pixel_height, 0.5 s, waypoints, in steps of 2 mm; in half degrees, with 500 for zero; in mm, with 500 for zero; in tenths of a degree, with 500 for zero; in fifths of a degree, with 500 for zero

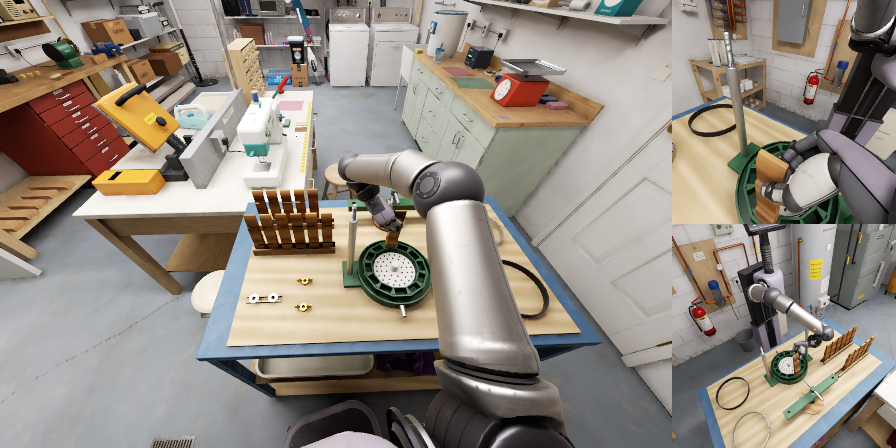R 172 463 432, 61 77 20, 17 12 -98, 5, tips 13 19 105, 17 37 97, 4 37 96, -8 34 55. Base. Head -16 47. Camera 1500, 0 73 68, 100 0 0

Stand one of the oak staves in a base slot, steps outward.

R396227509500500500495t498513497i500499500m500495497r500500500
